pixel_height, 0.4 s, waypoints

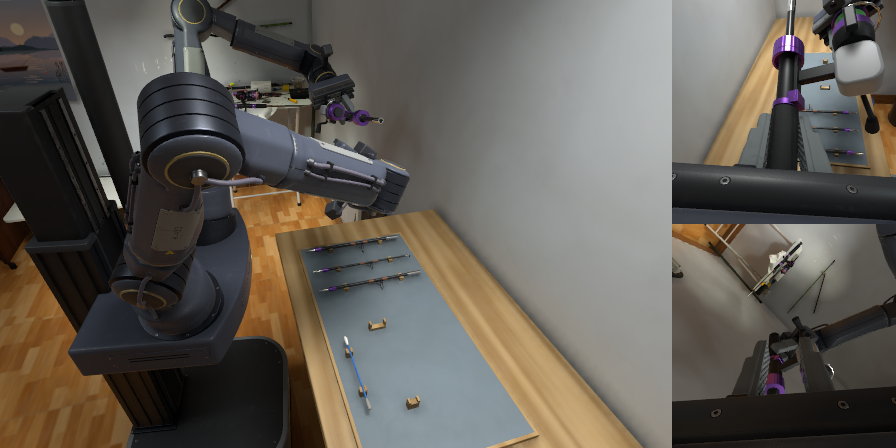R 10 347 724, -31 21 93, -77 -63 -11, 28. L 34 331 910, 43 39 -82, -90 19 -38, 24. Base. Camera 636, 1 59 81, 100 -1 0

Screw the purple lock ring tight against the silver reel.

R328175236492441447500 L347127277503501502476 B500500500
